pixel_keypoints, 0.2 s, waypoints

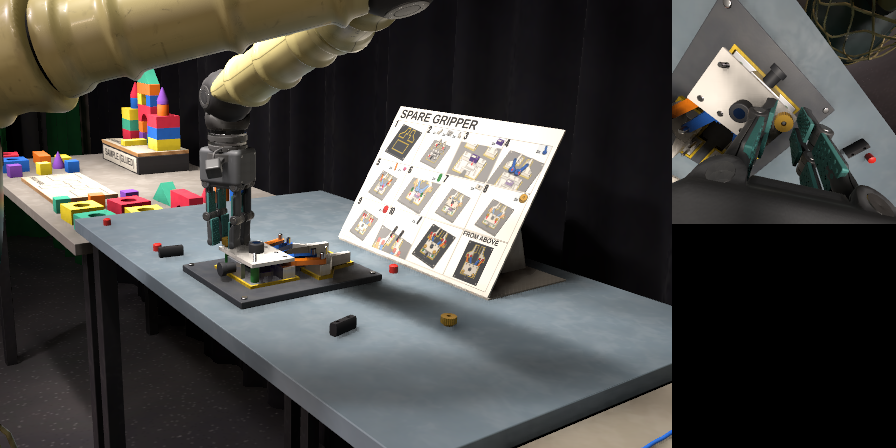R -182 16 1264, -2 97 25, -89 -13 43, 29. Base. Camera 408, 2 -97 -25

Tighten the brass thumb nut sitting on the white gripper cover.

R392409500398513510386513490 B500500500
